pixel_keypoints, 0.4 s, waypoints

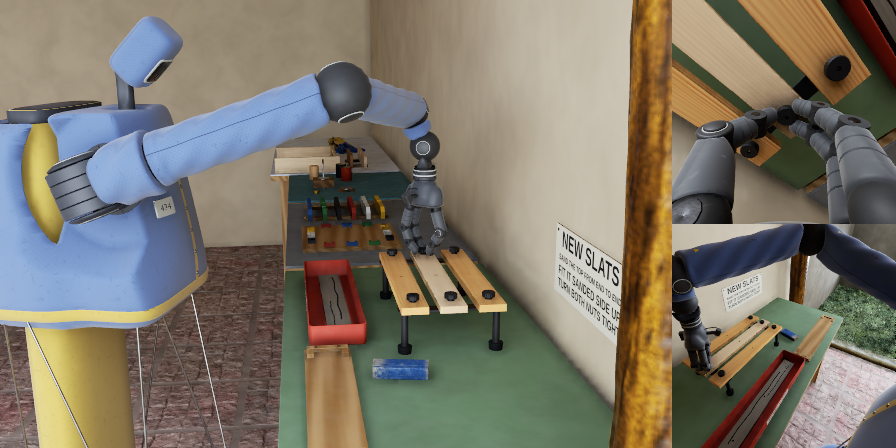R 231 58 1964, 2 97 24, -69 -16 71, 16, tips 0 -19 176, 15 19 177, -15 19 177. Base. Camera 650, -3 -97 -23

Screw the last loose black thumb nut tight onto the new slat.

R586464500587532501586530498t500511495i500490497m500491497
